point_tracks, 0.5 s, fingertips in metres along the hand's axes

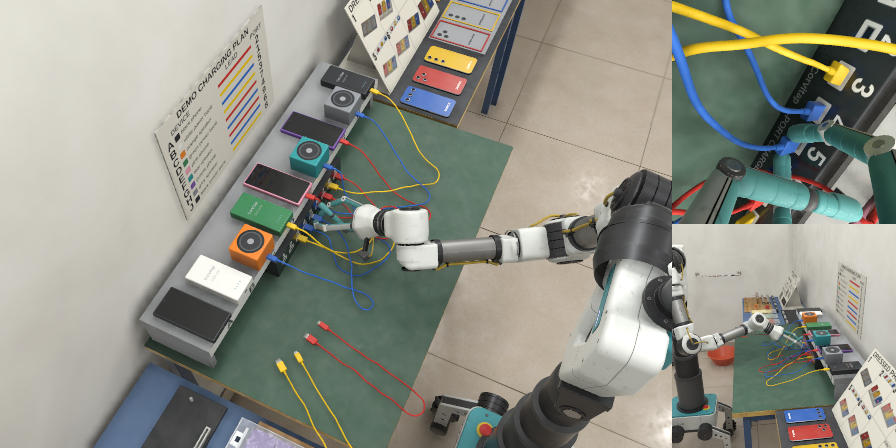R -38 -12 1629, -70 -5 71, -50 -68 -54, 39, tips 0 53 154, 13 2 201, -11 4 200. Base. Camera 1385, -1 -55 -83
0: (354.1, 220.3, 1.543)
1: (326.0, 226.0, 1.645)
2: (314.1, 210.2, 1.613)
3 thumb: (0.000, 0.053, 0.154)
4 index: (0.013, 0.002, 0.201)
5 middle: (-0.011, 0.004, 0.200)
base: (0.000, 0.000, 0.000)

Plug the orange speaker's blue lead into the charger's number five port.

0: (354.6, 220.6, 1.542)
1: (327.2, 227.2, 1.645)
2: (314.1, 209.9, 1.610)
4 index: (0.017, 0.006, 0.201)
5 middle: (-0.017, 0.009, 0.200)
